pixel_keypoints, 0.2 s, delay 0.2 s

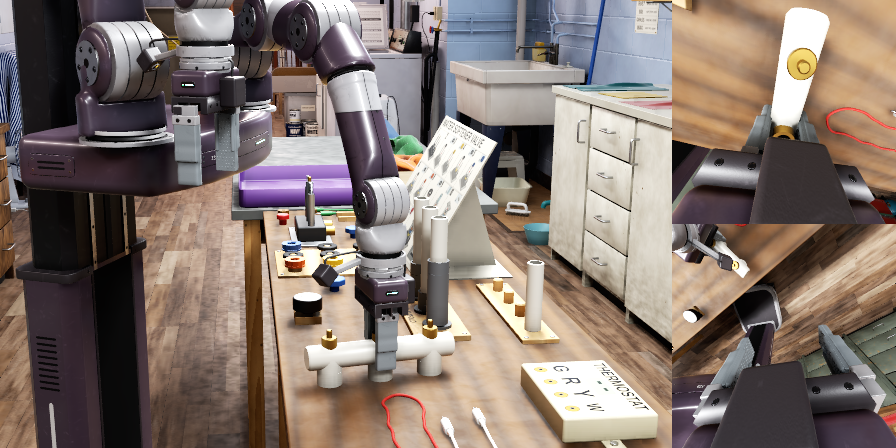R -159 -70 1180, 0 97 23, -32 22 -92, 94. L 63 187 1340, 1 97 23, 27 22 -94, 35. Base. Camera 527, 0 -97 -23

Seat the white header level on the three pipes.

R370271500392404500352427500 L543553498546678510541671486 B500500500
